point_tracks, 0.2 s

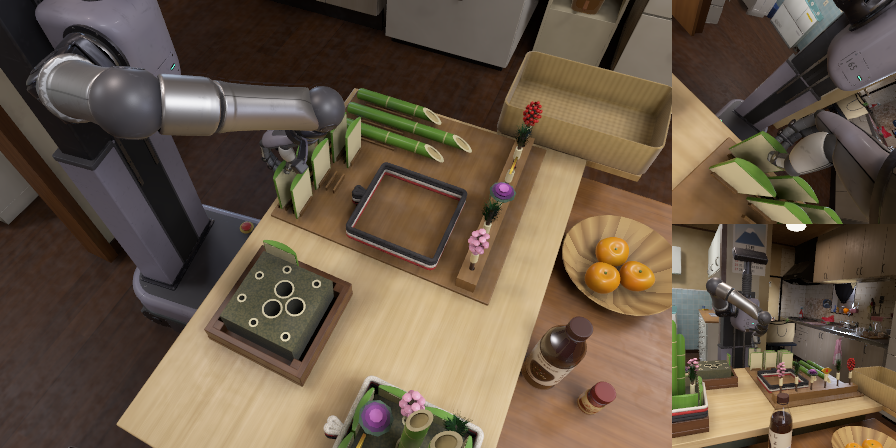R -104 -108 968, 5 56 83, -89 -36 30, 7, tips 13 30 104, 19 49 105, 6 49 105, -9 34 53. Base. Camera 851, -4 -56 -83
0: (271.3, 120.9, 0.869)
1: (286.9, 168.7, 0.964)
2: (275.0, 164.2, 0.972)
3: (0.013, 0.030, 0.104)
4: (0.019, 0.049, 0.105)
5: (0.006, 0.049, 0.105)
6: (-0.009, 0.034, 0.053)
base: (0.000, 0.000, 0.000)

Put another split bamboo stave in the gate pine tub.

0: (264.7, 91.9, 0.814)
1: (280.4, 145.0, 0.911)
2: (270.9, 141.6, 0.916)
3: (0.014, 0.042, 0.099)
4: (0.019, 0.042, 0.102)
5: (0.004, 0.041, 0.102)
6: (-0.009, 0.034, 0.051)
